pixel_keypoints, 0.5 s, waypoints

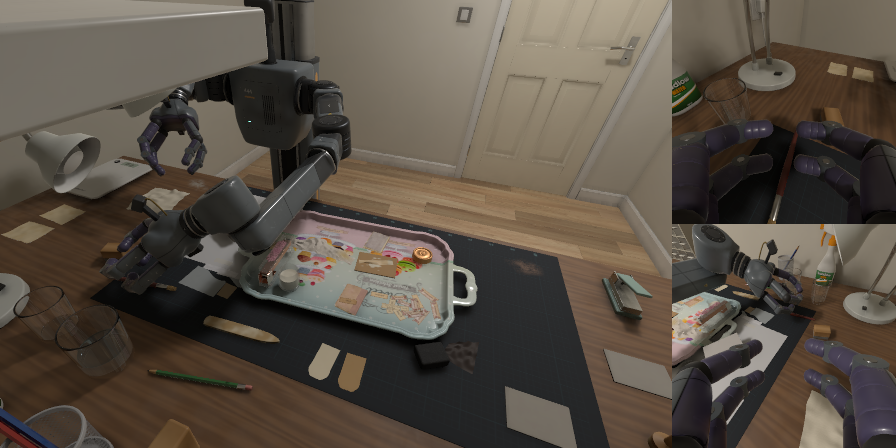R -404 -147 797, 12 94 -31, -99 8 -15, 53, tips 22 -36 176, 22 36 176, -22 36 176, -22 -36 176. L -413 80 625, -86 44 25, -7 -59 80, 24, tips 22 22 156, 22 -22 156, -22 -22 156, -22 22 156. Camera 506, 3 -81 -59

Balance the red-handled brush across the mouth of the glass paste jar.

Rt500500500i500500500m500500500r500500500 L340544541302567542291594537t500500500i500500500m500500500r500500500
